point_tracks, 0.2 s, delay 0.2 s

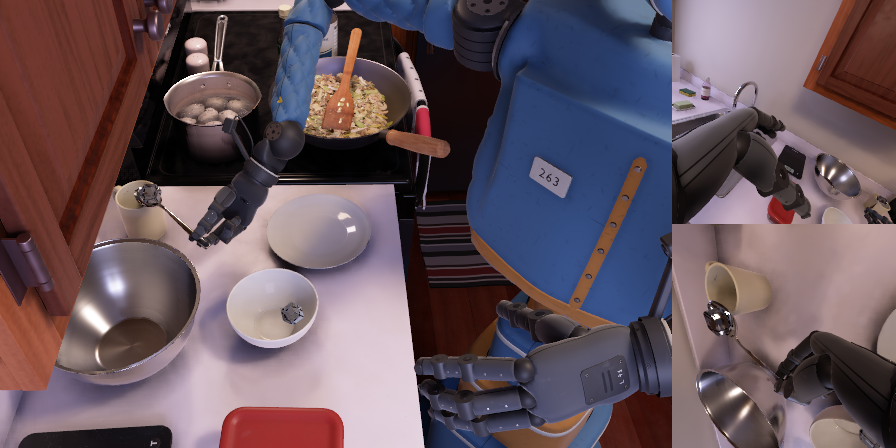R -235 18 1117, -57 63 -52, -20 51 84, 0, tips 17 40 123, 24 54 124, 6 52 124, -14 43 56. L 126 110 600, -64 -8 76, 71 -43 55, 96, tips 17 13 122, 29 -106 124, 6 -107 125, -18 -107 121. Camera 909, 0 -70 -71
0: (243.5, 191.1, 1.179)
1: (198.6, 230.7, 1.108)
2: (198.3, 236.4, 1.125)
3: (0.017, 0.040, 0.123)
4: (0.024, 0.054, 0.124)
5: (0.006, 0.052, 0.124)
6: (-0.014, 0.043, 0.056)
10: (594.9, 375.5, 0.508)
11: (507.0, 310.1, 0.632)
12: (432.2, 377.8, 0.567)
13: (0.017, 0.013, 0.122)
14: (0.029, -0.106, 0.124)
15: (0.006, -0.107, 0.125)
16: (-0.018, -0.107, 0.121)

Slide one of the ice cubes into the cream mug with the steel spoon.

0: (242.3, 190.1, 1.168)
1: (194.3, 227.3, 1.097)
2: (194.9, 234.0, 1.113)
3: (0.021, 0.062, 0.113)
4: (0.022, 0.036, 0.115)
5: (0.006, 0.046, 0.121)
6: (-0.013, 0.042, 0.056)
10: (595.2, 375.7, 0.508)
11: (507.1, 310.2, 0.632)
12: (432.4, 377.8, 0.567)
